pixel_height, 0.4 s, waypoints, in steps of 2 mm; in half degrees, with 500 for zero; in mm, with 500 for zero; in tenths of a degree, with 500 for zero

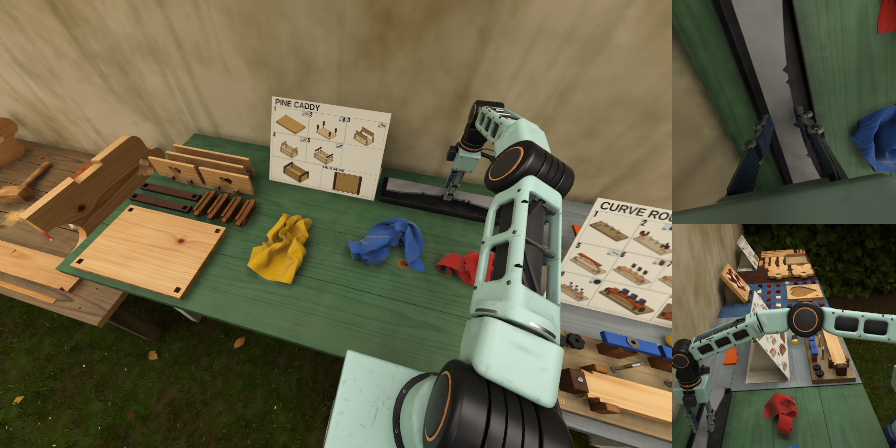R 393 657 650, 0 100 0, -27 0 -96, 39. Base. Camera 1529, 0 80 61, 100 0 0

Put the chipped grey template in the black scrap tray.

R446192427500500500481 B500500500
